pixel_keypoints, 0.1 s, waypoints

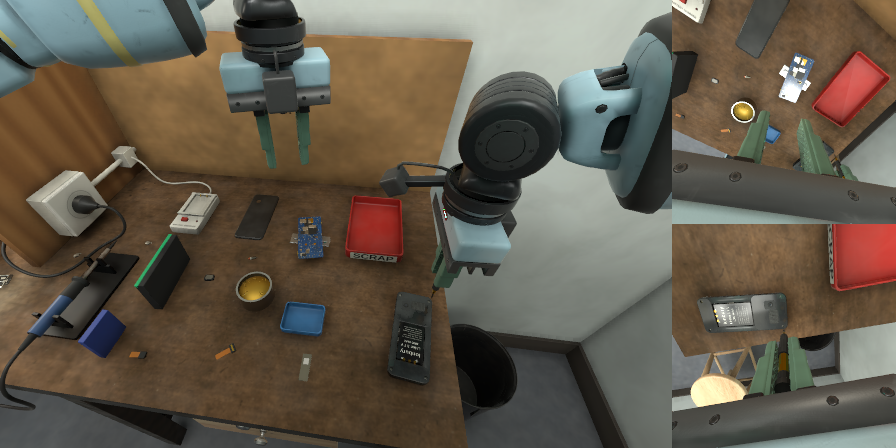R 143 65 393, 0 71 71, 8 -71 70, 12. L -65 -92 394, 0 71 70, 98 -15 16, 32. Base. Head 8 45. Camera 410, 0 -71 -71

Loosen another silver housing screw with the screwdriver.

R629483524604588529600570508 L439249500471394499432400501 B501500500 E501498
